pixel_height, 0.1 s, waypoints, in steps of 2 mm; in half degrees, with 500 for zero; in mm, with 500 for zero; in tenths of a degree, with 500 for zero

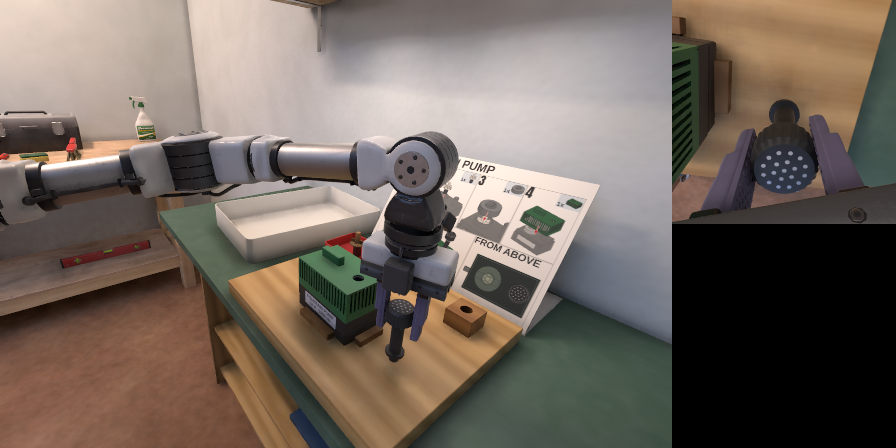R 99 299 358, 0 100 1, 86 0 -52, 39. Base. Camera 1259, 2 39 92, 100 -4 0

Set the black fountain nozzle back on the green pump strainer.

R399311489500501500490 B500500500
